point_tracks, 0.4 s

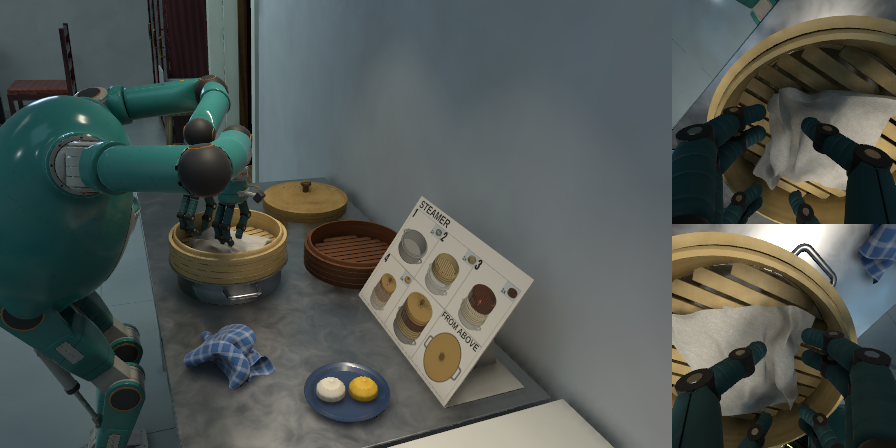R -249 29 1338, -9 94 34, -41 27 -87, 33, tips 0 -25 145, 12 24 146, -12 24 146. L -342 7 1380, -9 94 34, 40 -28 87, 33, tips 0 25 145, 12 -25 146, -12 -25 146. Base. Camera 764, 6 -91 -42
0: (233.6, 187.6, 1.297)
1: (238.2, 232.0, 1.361)
2: (225.6, 238.5, 1.315)
3: (0.000, -0.025, 0.145)
4: (0.012, 0.024, 0.146)
5: (-0.012, 0.024, 0.146)
10: (198.0, 179.4, 1.339)
11: (204.0, 222.9, 1.403)
12: (190.8, 228.8, 1.357)
13: (0.000, 0.025, 0.145)
14: (0.012, -0.025, 0.146)
15: (-0.012, -0.025, 0.146)
base: (0.000, 0.000, 0.000)

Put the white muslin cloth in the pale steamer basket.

0: (231.9, 203.1, 1.310)
1: (236.9, 246.3, 1.374)
2: (224.2, 253.4, 1.328)
3: (0.000, -0.026, 0.146)
4: (0.012, 0.024, 0.147)
5: (-0.012, 0.025, 0.147)
10: (198.6, 193.4, 1.354)
11: (204.6, 235.8, 1.418)
12: (191.4, 242.3, 1.371)
13: (0.000, 0.026, 0.146)
14: (0.012, -0.026, 0.147)
15: (-0.012, -0.025, 0.147)
